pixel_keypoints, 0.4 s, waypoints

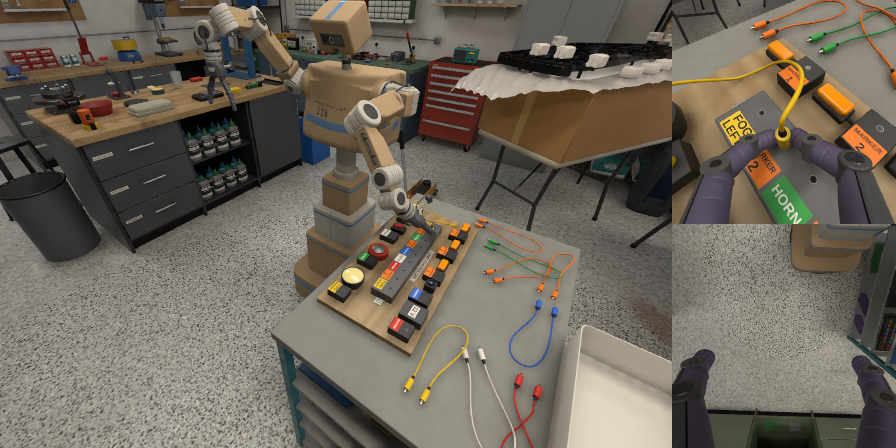R -439 -464 1158, -2 81 59, 80 37 -48, 126, tips 0 -74 146, 0 74 147. L 333 21 1058, 69 40 60, 32 57 -75, 8, tips 0 12 146, 0 -12 146. Base. Camera 1551, 0 -80 -60

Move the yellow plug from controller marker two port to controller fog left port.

R379268500i500500500 L576485498595509502592505494t500467478i500544466 B500500500
